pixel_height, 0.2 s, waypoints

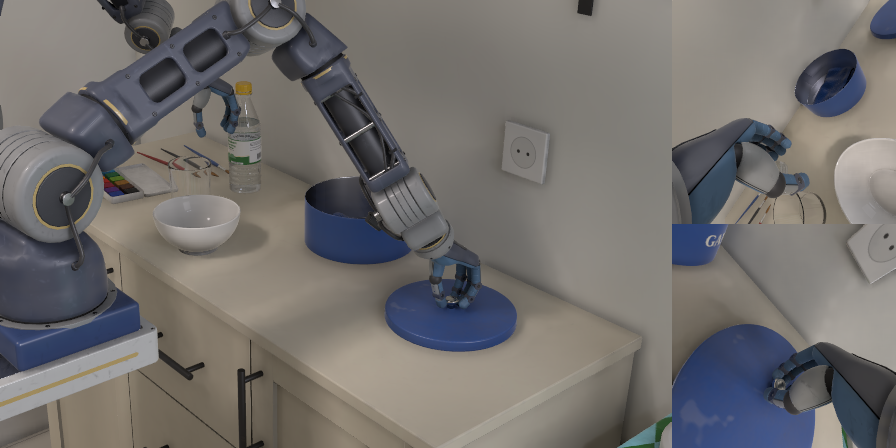R 187 724 1378, 0 100 0, 83 0 56, 13, tips 13 26 104, 17 50 105, 3 52 106, -11 45 102. L -196 564 1685, 0 100 0, -85 0 -52, 38, tips 12 -14 104, 18 -64 105, 3 -64 106, -10 -65 102. Camera 757, 1 40 92, 100 -2 0

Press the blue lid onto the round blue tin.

R449297033500500500487t501509497i499493498m500493498r500499500 L215127193500500500501t500501500i500500500m500500500r500500500
